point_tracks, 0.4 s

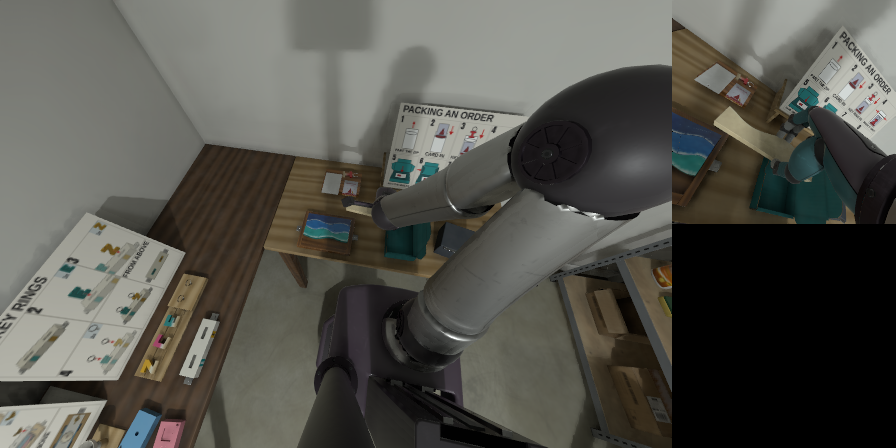R 141 -46 738, 4 40 92, 26 -89 38, 33, tips 15 22 124, 24 69 125, 6 70 125, -10 43 56, -22 42 50. Base. Camera 1633, 0 -48 -88
0: (383.6, 189.6, 0.628)
1: (376.2, 216.2, 0.728)
2: (379.2, 202.4, 0.748)
3: (0.015, 0.022, 0.124)
4: (0.024, 0.069, 0.125)
5: (0.006, 0.070, 0.125)
6: (-0.010, 0.043, 0.056)
7: (-0.022, 0.042, 0.050)
base: (0.000, 0.000, 0.000)

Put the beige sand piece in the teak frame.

0: (342.3, 211.0, 0.671)
1: (341.8, 228.8, 0.779)
2: (343.6, 218.8, 0.790)
3: (0.016, 0.038, 0.120)
4: (0.023, 0.061, 0.123)
5: (0.006, 0.062, 0.123)
6: (-0.010, 0.042, 0.056)
7: (-0.021, 0.042, 0.050)
